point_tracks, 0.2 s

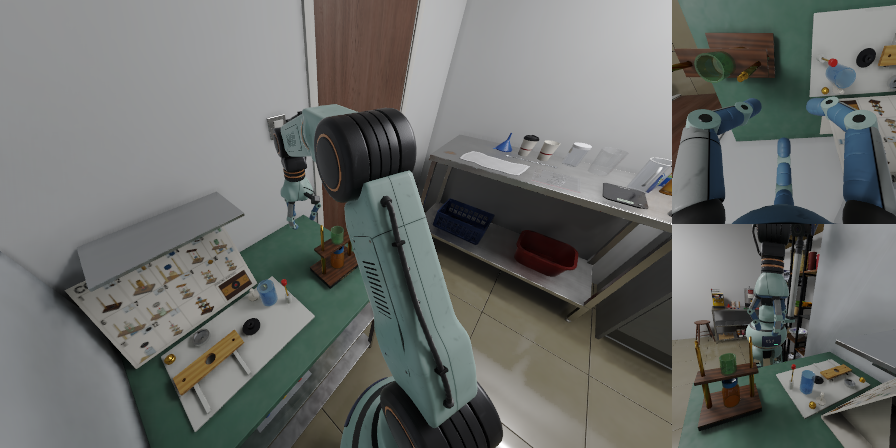R -117 -19 738, 0 76 64, -97 14 -18, 59, tips 0 -38 147, 33 19 147, -32 19 147. Base. Camera 781, 0 -77 -64
0: (295.2, 185.1, 0.660)
1: (311.2, 215.4, 0.745)
2: (287.0, 218.8, 0.731)
3: (0.000, -0.038, 0.147)
4: (0.033, 0.019, 0.147)
5: (-0.032, 0.019, 0.147)
base: (0.000, 0.000, 0.000)

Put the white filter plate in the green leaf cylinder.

0: (282.0, 196.6, 0.665)
1: (299.4, 225.3, 0.750)
2: (275.0, 229.3, 0.734)
3: (0.000, -0.037, 0.147)
4: (0.032, 0.018, 0.147)
5: (-0.032, 0.019, 0.146)
